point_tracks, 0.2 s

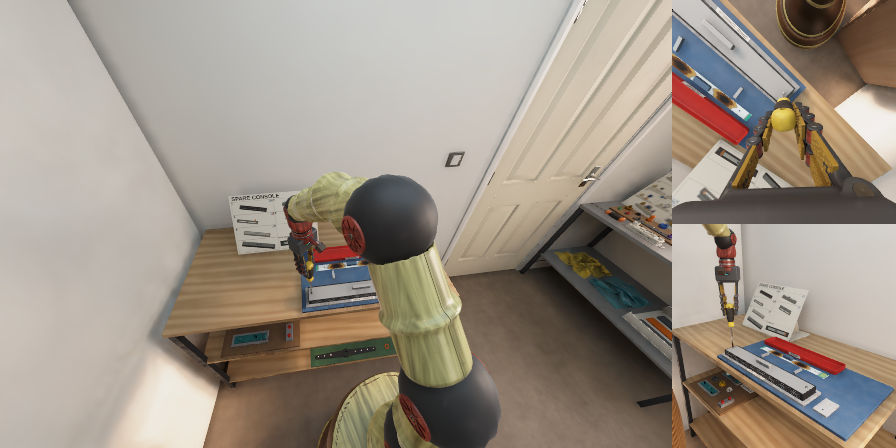R -107 162 832, 0 74 67, -60 54 -59, 30. Camera 900, 0 -74 -67
0: (303.0, 244.6, 0.752)
1: (310.7, 262.2, 0.847)
2: (301.5, 271.0, 0.817)

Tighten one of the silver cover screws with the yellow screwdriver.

0: (303.6, 245.0, 0.754)
1: (309.2, 265.8, 0.838)
2: (304.1, 267.6, 0.832)
